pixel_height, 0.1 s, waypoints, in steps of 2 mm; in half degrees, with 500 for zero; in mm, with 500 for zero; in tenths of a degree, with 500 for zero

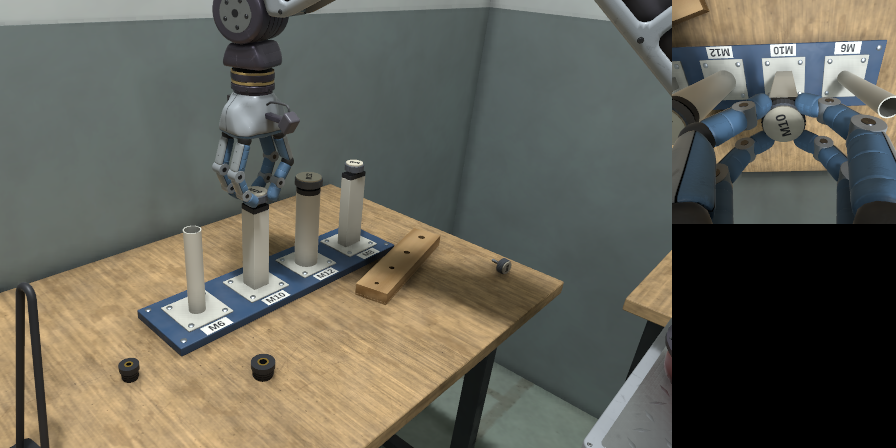R -103 322 760, 1 100 0, -70 0 -71, 19, tips 19 -17 146, 18 17 146, -18 16 145, -18 -17 146. Base. Camera 1261, 2 44 90, 100 -6 0

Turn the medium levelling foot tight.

R254190470500587499486t500512496i500482493m500483493r500517493 B500500500
